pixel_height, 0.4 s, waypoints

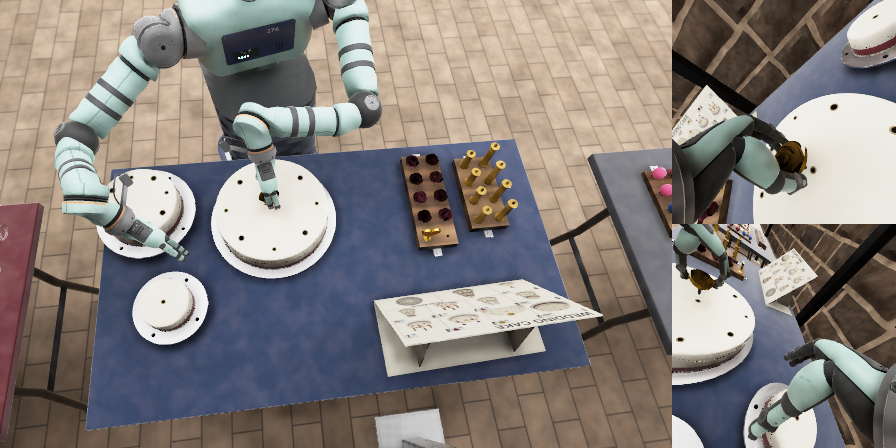R -340 923 340, 7 99 11, 85 -1 -53, 81, tips 13 -10 103, 18 89 104, 3 90 105. L -122 968 488, 0 100 0, -37 0 93, 39, tips 13 -13 105, 17 -65 106, 4 -65 105. Base. Camera 1117, 4 92 39, 100 -5 0

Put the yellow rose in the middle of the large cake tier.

R166243194500500500500t500500500i500500500 L269200121500500500485t501490499i500506500m499503500 B500500500
